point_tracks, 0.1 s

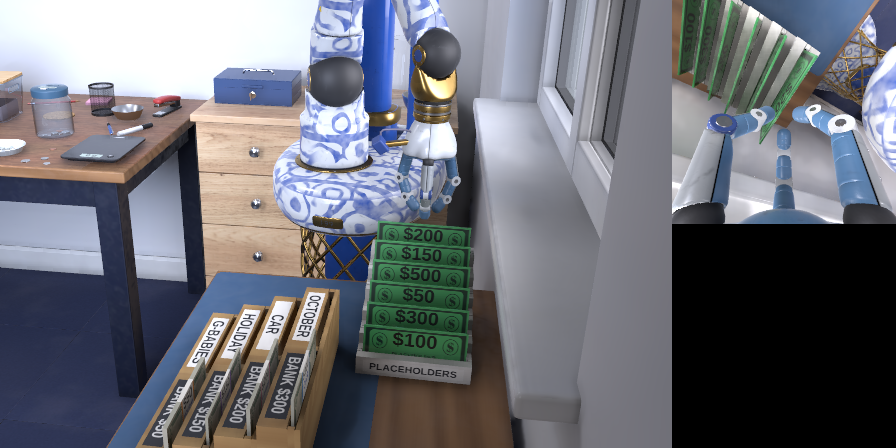R 149 -30 1234, -2 92 40, 15 -39 91, 25, tips 0 -21 147, 17 10 146, -17 10 146. Base. Camera 650, 1 -92 -39
0: (429.4, 135.4, 1.186)
1: (423.8, 209.8, 1.214)
2: (424.8, 200.0, 1.255)
3: (0.000, -0.021, 0.147)
4: (0.017, 0.010, 0.146)
5: (-0.017, 0.010, 0.146)
base: (0.000, 0.000, 0.000)

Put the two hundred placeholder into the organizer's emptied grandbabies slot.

0: (428.8, 146.3, 1.194)
1: (424.1, 219.2, 1.225)
2: (424.7, 210.8, 1.258)
3: (0.000, -0.016, 0.147)
4: (0.013, 0.008, 0.146)
5: (-0.013, 0.008, 0.146)
